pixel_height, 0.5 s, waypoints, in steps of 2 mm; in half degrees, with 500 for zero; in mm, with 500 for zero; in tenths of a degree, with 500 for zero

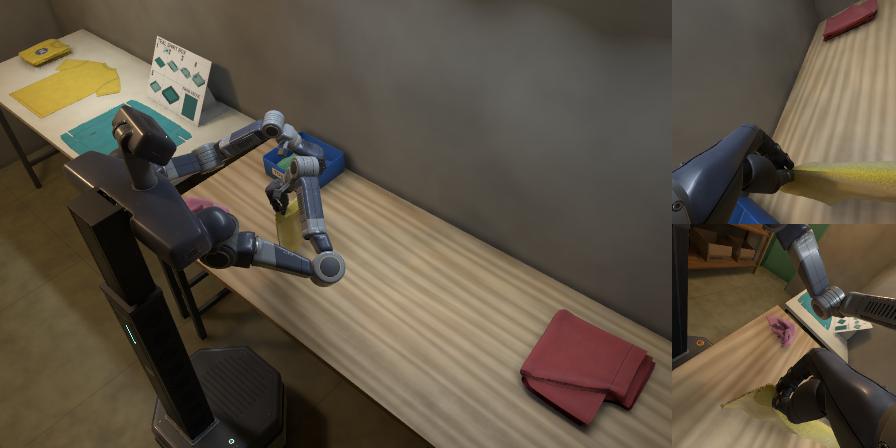R -254 1253 1372, 1 100 0, -82 1 57, 3, tips 15 35 125, 21 53 126, 4 52 126, -13 47 122, -28 49 109. L -147 1252 1538, 0 100 0, -100 0 -4, 0, tips 14 -39 125, 21 -53 126, 4 -51 125, -13 -47 122, -28 -49 109. Base. Camera 2305, -4 69 72, 100 6 0

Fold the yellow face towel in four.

R276217504500500500497t503534484i498479490m500490494r500501500l500500500 L310183504500500499500t505465482i499521491m501509495r500499500l500500501 B500500500
